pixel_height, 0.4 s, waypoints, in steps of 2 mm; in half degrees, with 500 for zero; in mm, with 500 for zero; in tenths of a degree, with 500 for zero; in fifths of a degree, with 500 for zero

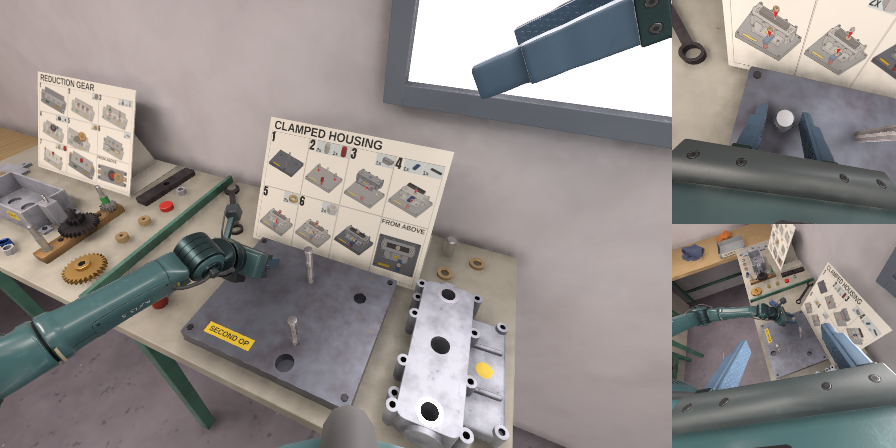R 125 59 246, -66 56 50, 58 -5 82, 90. L -157 532 490, 29 71 64, 91 0 -41, 41. Base. Head 2 41. Camera 1434, 0 66 75, 100 0 0

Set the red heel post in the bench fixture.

R489139637495514498459 L248252468499497500516 B500500500
